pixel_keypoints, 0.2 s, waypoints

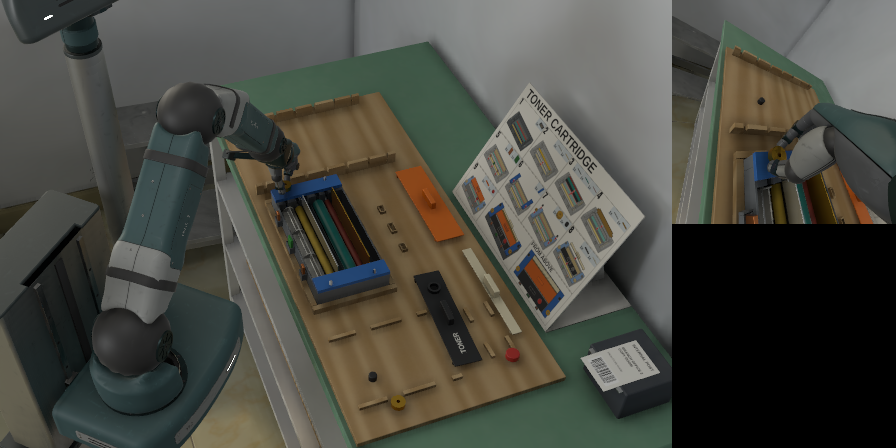R -109 -87 1932, 0 71 71, 33 -67 67, 11, tips 14 29 124, 16 64 126, 6 45 69. Base. Camera 1386, 0 -71 -71

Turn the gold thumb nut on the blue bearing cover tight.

R446373499445445498452429500t497495500i502505500m500500499 B500500500
